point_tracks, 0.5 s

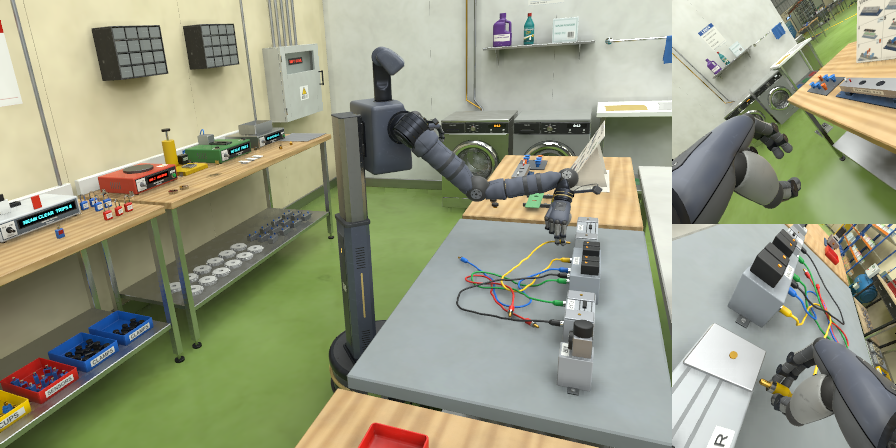R 781 58 1849, 6 94 33, -55 31 -78, 10, tips 14 34 124, 24 58 125, 7 59 126, -10 43 56, -22 42 51. L 518 -412 2690, 35 79 51, -61 60 -51, 33, tips 15 -23 124, 23 -71 125, 6 -70 126, -10 -40 66, -21 -39 59. Base. Camera 778, -8 -94 -33
0: (562.7, 206.8, 1.809)
1: (560.8, 238.2, 1.860)
2: (558.9, 241.1, 1.837)
3: (0.014, 0.034, 0.124)
4: (0.024, 0.058, 0.125)
5: (0.007, 0.059, 0.126)
6: (-0.010, 0.043, 0.056)
7: (-0.022, 0.042, 0.051)
10: (431.6, 120.4, 2.629)
11: (434.9, 144.2, 2.677)
12: (440.3, 138.7, 2.704)
13: (0.015, -0.023, 0.124)
14: (0.023, -0.071, 0.125)
15: (0.006, -0.070, 0.126)
16: (-0.010, -0.040, 0.066)
17: (-0.021, -0.039, 0.059)
base: (0.000, 0.000, 0.000)

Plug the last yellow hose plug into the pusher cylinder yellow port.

0: (566.5, 207.3, 1.804)
1: (563.8, 239.1, 1.853)
2: (562.6, 241.1, 1.837)
3: (0.022, 0.061, 0.112)
4: (0.021, 0.044, 0.120)
5: (0.005, 0.043, 0.117)
6: (-0.011, 0.042, 0.056)
7: (-0.021, 0.041, 0.052)
10: (431.6, 120.5, 2.629)
11: (434.9, 144.2, 2.677)
12: (440.3, 138.8, 2.704)
14: (0.024, -0.071, 0.125)
17: (-0.022, -0.039, 0.059)
